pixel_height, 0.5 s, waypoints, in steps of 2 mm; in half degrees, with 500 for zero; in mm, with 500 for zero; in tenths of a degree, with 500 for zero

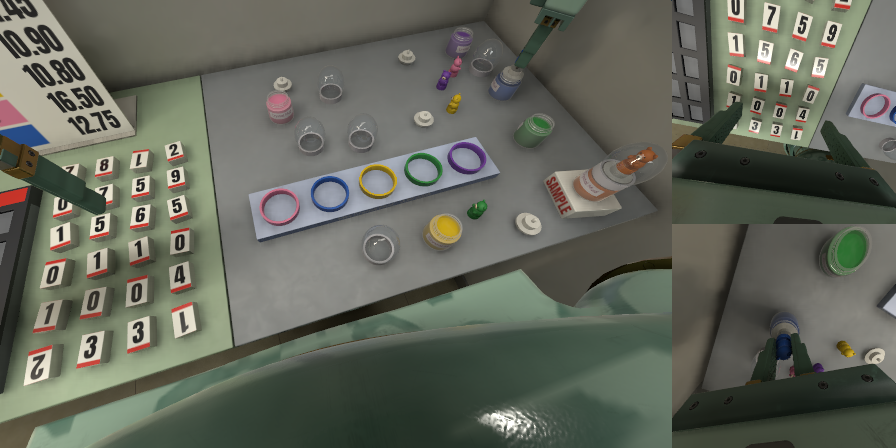R 369 309 491, 1 100 0, -54 0 -84, 20. L -315 229 108, 0 100 1, 96 0 29, 110. Base. Camera 1192, 0 92 40, 100 0 0

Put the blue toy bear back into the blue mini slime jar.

R521060436500500501481 L027215482499501500500 B500500500
